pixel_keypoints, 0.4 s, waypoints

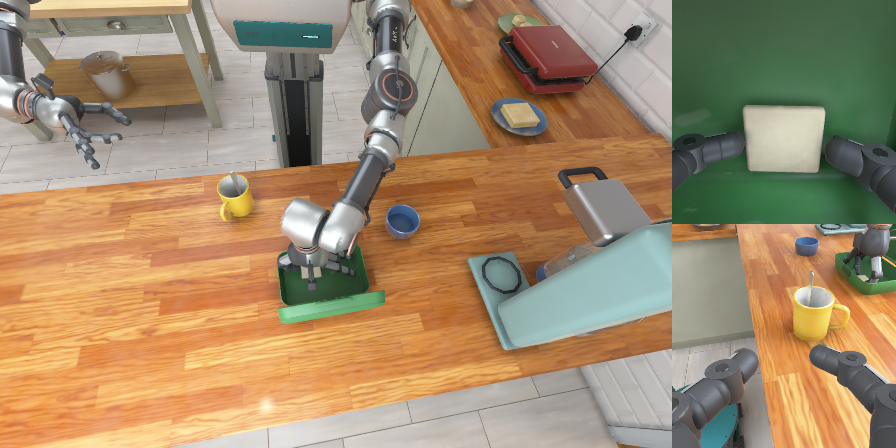R -508 -223 719, 93 22 28, -3 83 -56, 34, tips 0 -26 145, 23 103 129, 0 25 147, -23 103 129. L -64 113 778, -2 50 86, -100 5 -5, 49, tips 0 35 131, 23 -103 129, 0 -32 132, -23 -98 133. Base. Camera 742, 5 -50 -86

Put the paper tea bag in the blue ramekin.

R222331500289344503277369497t500499500i500500500m500501500r500501499 L471535504462567503487565503t500499499i500499499m500505499r500496496 B500500500
